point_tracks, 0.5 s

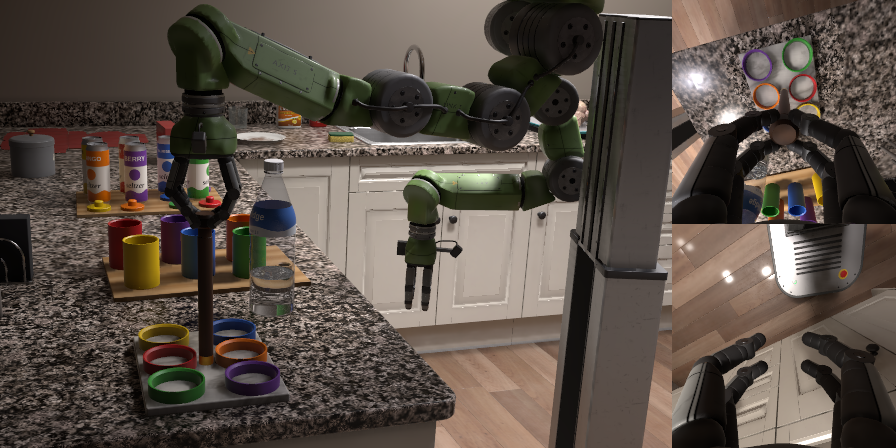R 185 171 1920, -4 96 27, -16 26 -95, 40, tips 18 -28 147, 18 28 146, -18 28 146, -18 -28 146. L -190 -10 1231, -3 97 26, -100 -2 -5, 8, tips 19 12 145, 18 -12 145, -18 -11 144, -18 11 144. Base. Camera 1471, 3 -96 -26
0: (420.1, 247.9, 1.888)
1: (417.6, 294.2, 1.948)
2: (415.9, 303.3, 1.891)
3: (0.018, -0.028, 0.147)
4: (0.018, 0.028, 0.146)
5: (-0.018, 0.028, 0.146)
6: (-0.018, -0.028, 0.146)
10: (202.9, 133.7, 1.200)
11: (194.1, 215.9, 1.230)
12: (213.7, 216.2, 1.231)
13: (0.019, 0.012, 0.145)
14: (0.018, -0.012, 0.145)
15: (-0.018, -0.011, 0.144)
16: (-0.018, 0.011, 0.144)
base: (0.000, 0.000, 0.000)

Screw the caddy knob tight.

0: (420.0, 247.9, 1.888)
1: (417.6, 294.3, 1.948)
2: (415.8, 303.3, 1.891)
10: (202.5, 133.7, 1.199)
11: (196.8, 215.8, 1.231)
12: (210.3, 216.5, 1.229)
13: (0.017, 0.004, 0.141)
14: (0.021, 0.002, 0.138)
15: (-0.015, 0.001, 0.138)
16: (-0.015, 0.000, 0.139)
